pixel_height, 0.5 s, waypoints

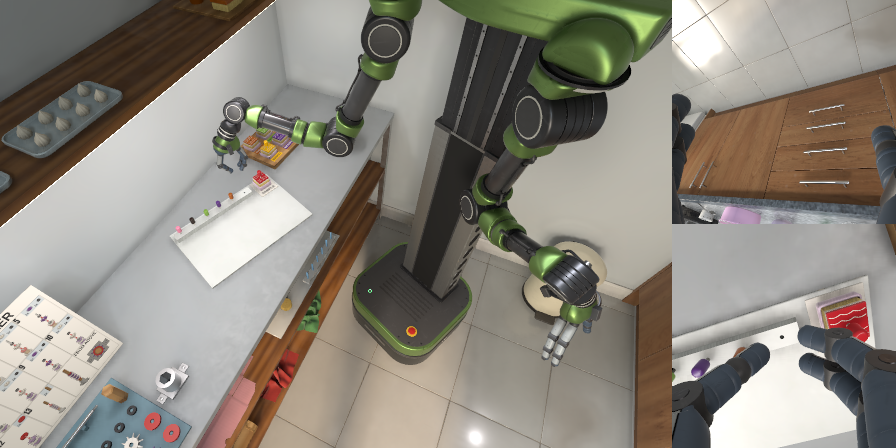R -397 984 983, 2 100 2, 86 -3 51, 20, tips 0 -19 146, 12 18 147, -12 18 147. L 532 905 300, 9 90 -42, 84 16 52, 126, tips 0 75 145, 12 -74 147, -12 -74 147. Base. Camera 1119, -2 81 59, 100 3 0

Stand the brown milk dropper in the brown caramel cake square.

R227188092499500501500t500500500i500500500m500500500 B500500500
